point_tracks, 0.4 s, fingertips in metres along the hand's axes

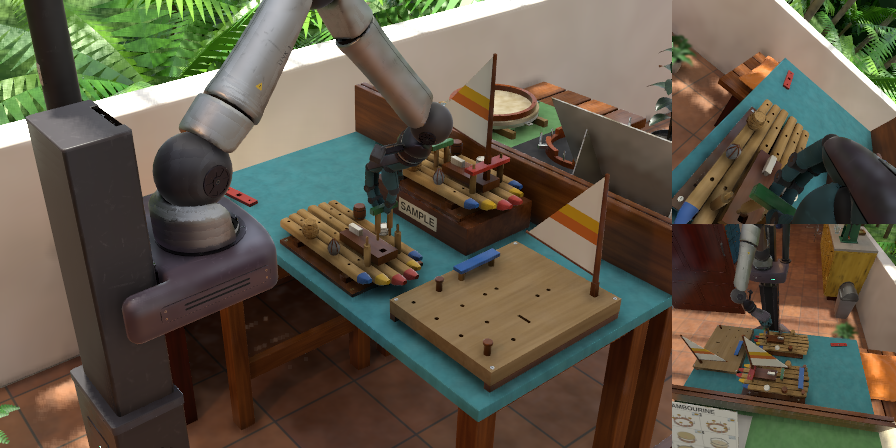R 93 -38 1660, 3 86 50, -61 -38 69, 8, tips 16 35 124, 24 58 125, 7 58 125, -10 43 56, -22 42 51. Base. Camera 986, -3 -86 -50
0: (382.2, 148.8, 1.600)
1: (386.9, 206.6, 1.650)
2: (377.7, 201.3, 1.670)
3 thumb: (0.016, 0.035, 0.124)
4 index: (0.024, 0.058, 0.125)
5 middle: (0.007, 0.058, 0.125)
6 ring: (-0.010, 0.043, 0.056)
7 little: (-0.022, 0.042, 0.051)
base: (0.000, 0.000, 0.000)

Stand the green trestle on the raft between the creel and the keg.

0: (340.8, 130.7, 1.699)
1: (345.2, 185.1, 1.752)
2: (339.3, 181.8, 1.766)
3 thumb: (0.017, 0.049, 0.119)
4 index: (0.023, 0.051, 0.122)
5 middle: (0.006, 0.050, 0.121)
7 little: (-0.021, 0.042, 0.051)
